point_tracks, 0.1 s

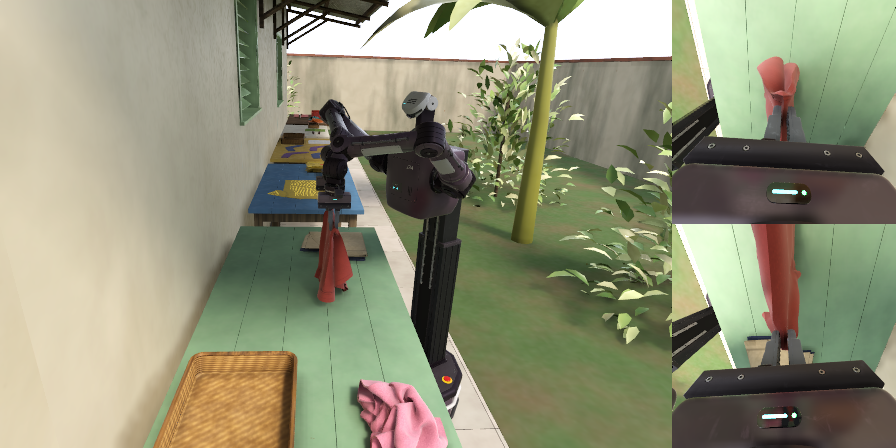R -24 -67 1663, -3 94 35, -100 0 -7, 10. L -9 9 1460, -3 94 35, -100 -1 -7, 8. Base. Camera 1625, 3 -94 -35
0: (329.6, 176.7, 1.620)
1: (332.6, 206.1, 1.664)
2: (325.1, 206.0, 1.662)
10: (333.5, 192.5, 1.419)
11: (328.5, 225.6, 1.459)
12: (336.5, 225.6, 1.461)
base: (0.000, 0.000, 0.000)

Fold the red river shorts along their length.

0: (329.6, 176.6, 1.621)
1: (332.0, 206.0, 1.664)
2: (325.7, 206.0, 1.662)
10: (333.5, 192.4, 1.418)
11: (328.6, 225.4, 1.459)
12: (336.4, 225.5, 1.461)
